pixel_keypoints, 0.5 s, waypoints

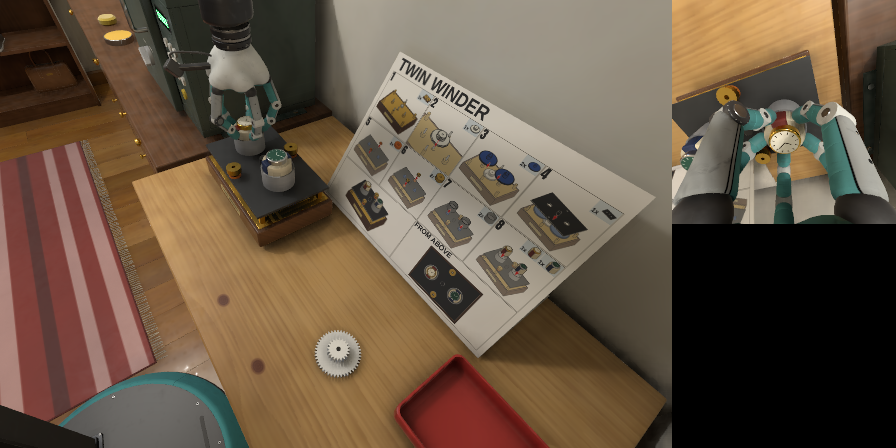R -171 -188 646, -5 65 76, 61 -58 54, 44, tips 0 -29 146, 28 -9 146, 18 25 146, -18 24 146, -28 -9 146. Camera 505, 5 -65 -76

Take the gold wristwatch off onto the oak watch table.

R398242475399349485418333473t500512495i482506491m489485493r512486492l517506492
